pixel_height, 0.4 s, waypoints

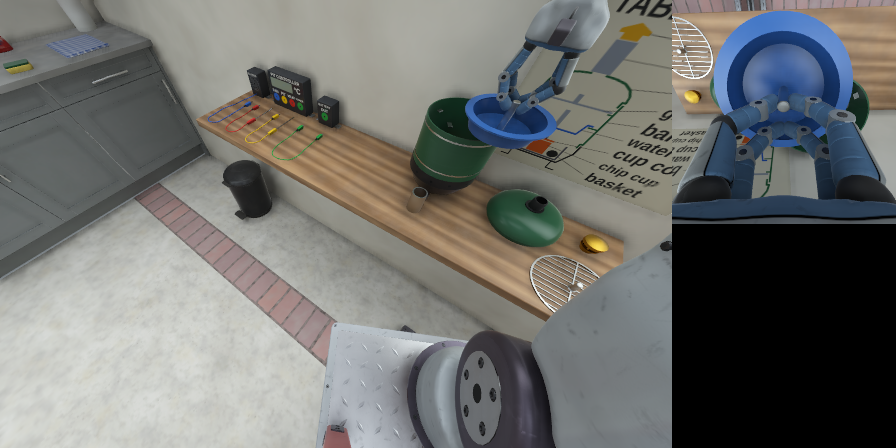R 353 232 452, 0 100 -1, -81 0 59, 8, tips 18 -12 146, 18 12 146, -18 5 146, -18 -5 146. Camera 559, 0 82 57, 100 0 0

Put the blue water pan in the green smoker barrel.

R493076330500500500492t500519491i500473485m500472483r500528483
